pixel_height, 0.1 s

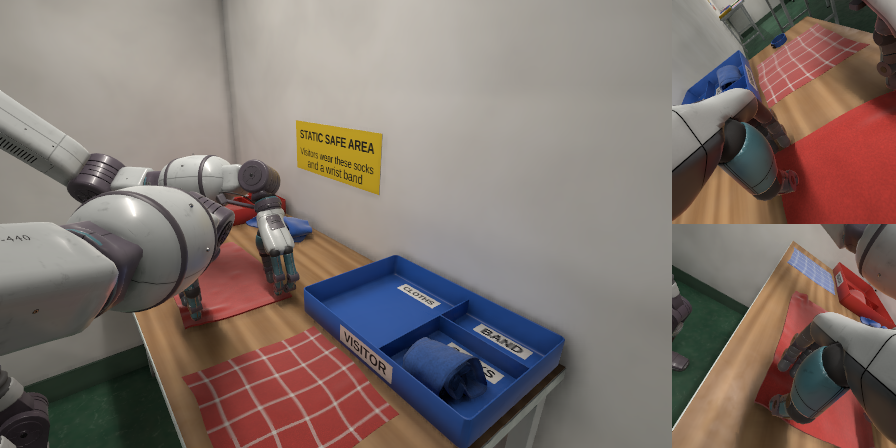R -303 441 664, -1 100 0, -51 -1 86, 39, tips 21 28 153, 30 87 155, 6 88 155. L -140 441 761, -1 100 -1, -55 0 83, 38, tips 21 -29 153, 30 -87 154, 6 -87 154. Base. Camera 477, 0 36 93, 100 -1 0

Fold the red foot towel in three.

R192306029500500500499t500500500i500500500m500500500 L275283028501500499501t500500500i500499500m500500500 B500500500
